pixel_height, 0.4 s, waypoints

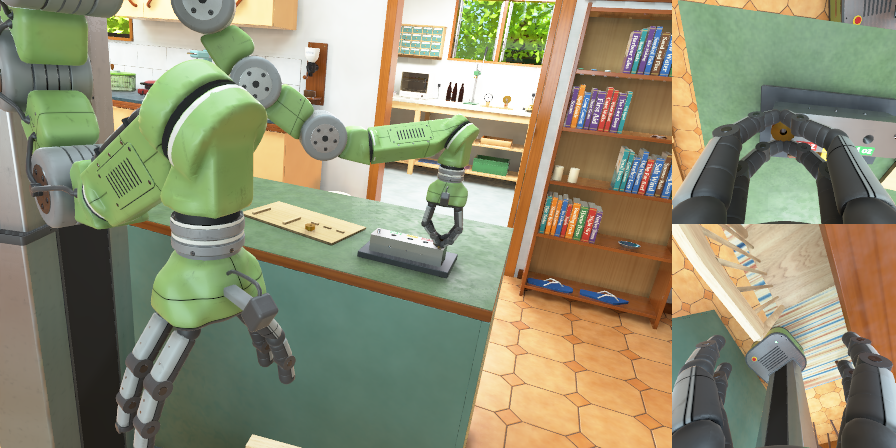R -92 308 369, 2 100 -1, -73 1 -69, 126, tips 18 -74 147, 18 74 147, -18 74 147, -18 -74 147. L 284 393 1065, -1 100 0, -95 -1 33, 0, tips 19 1 144, 18 -10 146, -18 -5 144, -18 3 143. Base. Camera 474, 3 33 94, 100 -8 0

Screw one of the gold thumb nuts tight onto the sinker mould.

R212391166500500500500 L439239082500594499500t496504501i500512496m500509496r500495498 B499500500
